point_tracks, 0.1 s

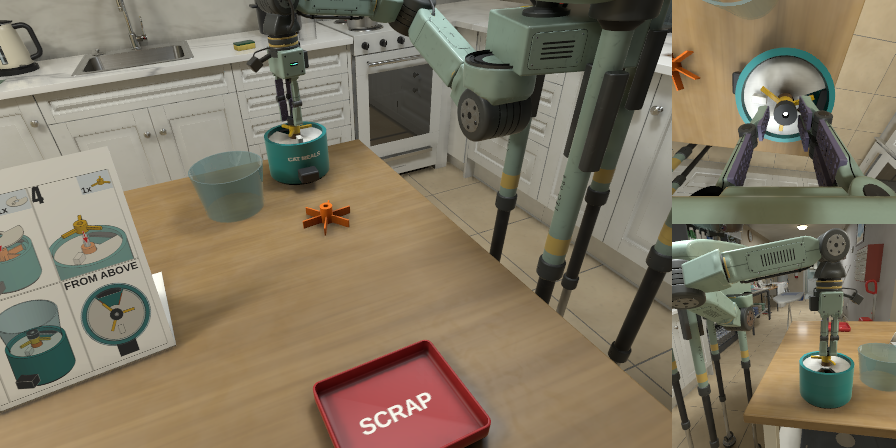R -100 -255 978, 7 82 56, -49 -46 74, 37. Base. Camera 481, -7 -82 -56
0: (284.9, 59.8, 0.911)
1: (297.4, 116.8, 0.957)
2: (287.2, 110.3, 1.000)
base: (0.000, 0.000, 0.000)

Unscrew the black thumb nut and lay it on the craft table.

0: (284.4, 60.0, 0.911)
1: (290.8, 118.0, 0.955)
2: (292.5, 109.5, 1.002)
